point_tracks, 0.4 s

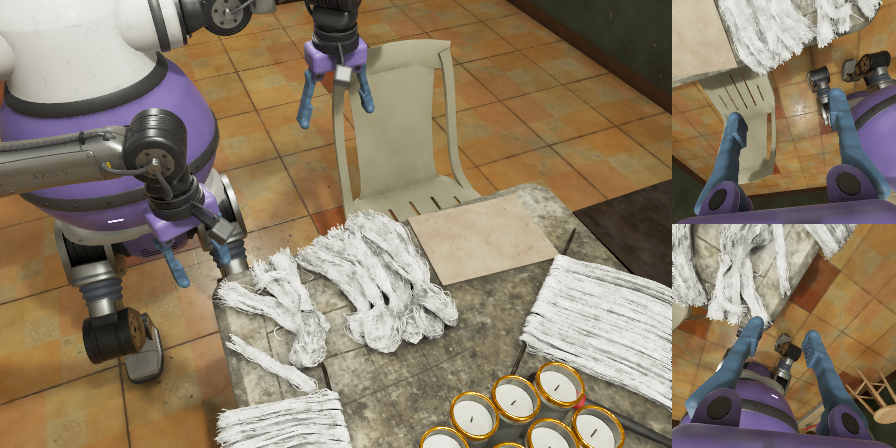R -196 59 745, 7 72 69, -80 46 -40, 50. L 0 -186 846, 0 68 73, -93 28 -25, 100. Camera 1500, 0 -68 -73
0: (177.4, 202.0, 0.661)
1: (221.8, 251.8, 0.759)
2: (178.4, 275.3, 0.731)
10: (334.6, 42.5, 0.758)
11: (300.8, 118.7, 0.831)
12: (368.0, 102.6, 0.861)

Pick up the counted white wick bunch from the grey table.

0: (196.8, 245.5, 0.698)
1: (238.7, 286.2, 0.796)
2: (205.5, 317.4, 0.759)
10: (334.6, 42.6, 0.758)
11: (300.7, 118.7, 0.831)
12: (368.0, 102.7, 0.861)
